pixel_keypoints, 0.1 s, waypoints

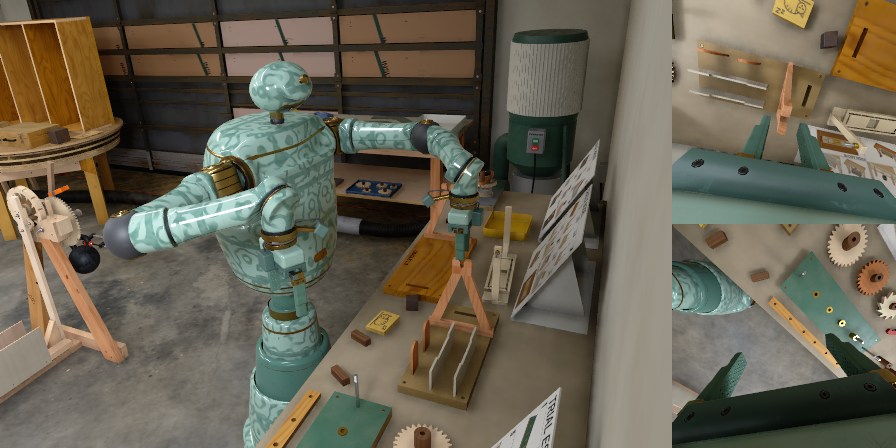R -97 147 1076, 8 91 40, 51 31 -80, 110. L 311 65 1311, 8 91 41, 43 -40 81, 38. Base. Camera 872, -7 -91 -41

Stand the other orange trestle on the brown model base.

R444527501438587500466628500 L626487508627546508622561508 B500500499
